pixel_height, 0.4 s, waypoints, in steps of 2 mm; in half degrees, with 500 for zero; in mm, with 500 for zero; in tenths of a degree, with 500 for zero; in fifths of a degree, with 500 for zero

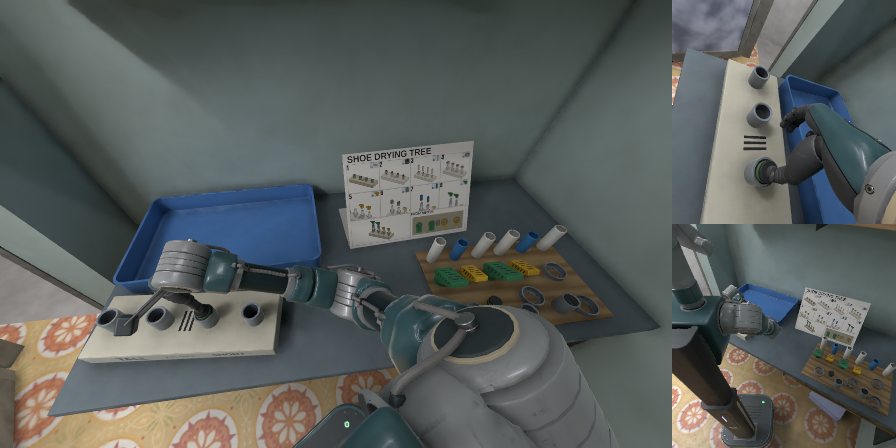R -346 530 237, -1 100 0, -90 -1 43, 66, tips 15 6 124, 24 88 125, 7 87 125, -10 41 66, -21 39 60. Base. Head -37 48. Camera 1476, 0 75 67, 100 0 0

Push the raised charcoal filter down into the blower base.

R189304459500500500500t500500501i500500500m500500500r500500500l500500500
